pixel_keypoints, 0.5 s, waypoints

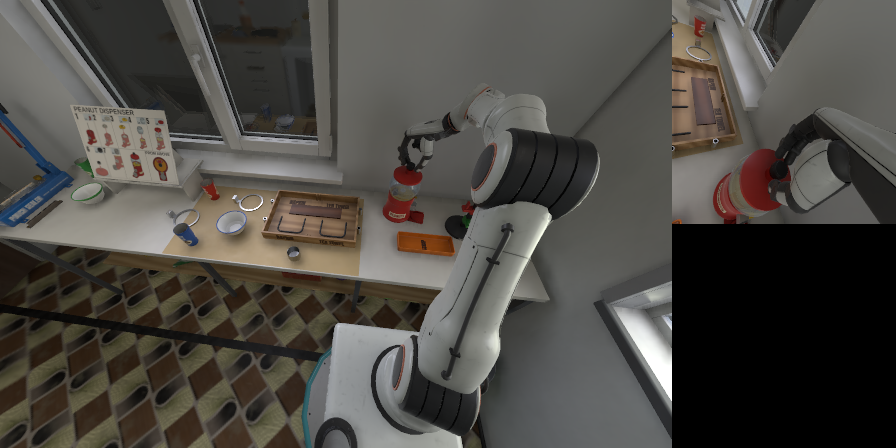R 287 -228 849, 1 61 79, -56 -65 51, 36, tips 21 37 176, 33 95 178, 9 95 178, -14 57 94, -30 56 85. Base. Camera 1589, 0 -62 -79

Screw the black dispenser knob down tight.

R583365500580411513568407488t500503501i500492500m500490500r500500500l500500499 B500500500
